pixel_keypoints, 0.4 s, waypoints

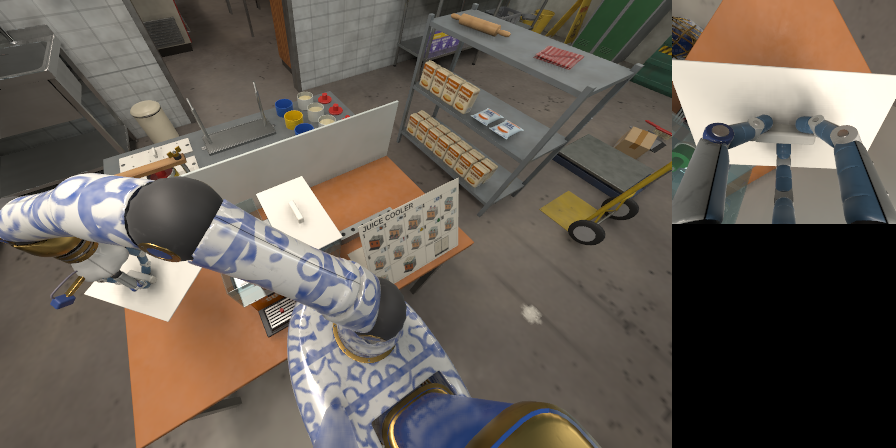R -480 130 580, 4 54 84, -75 -55 38, 26, tips 0 -24 147, 18 14 147, -15 8 147. Base. Camera 878, 0 -55 -84

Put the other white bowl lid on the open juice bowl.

R262479361312535387311518388t500503499i494502498m510494495 B500500500
